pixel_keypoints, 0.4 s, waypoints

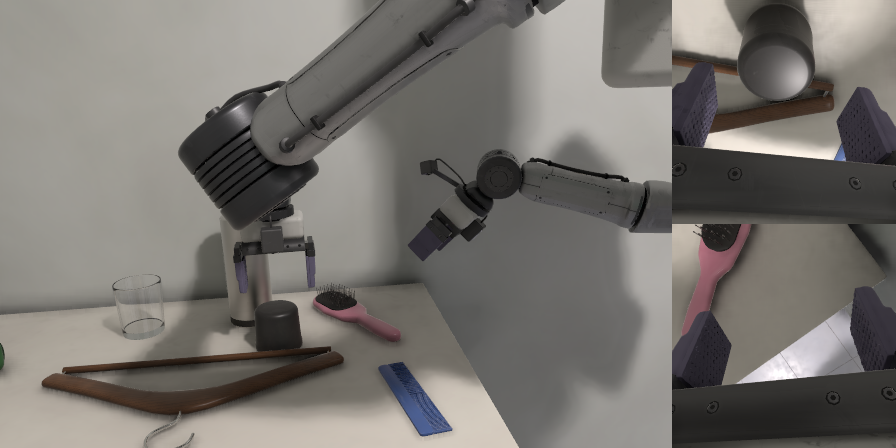R 166 35 1036, -61 69 39, 43 -13 89, 94. L -92 87 910, 6 97 24, 100 -8 6, 94. Camera 408, -6 -97 -24

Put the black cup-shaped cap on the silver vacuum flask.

R638458500582537500600522500 L435549516
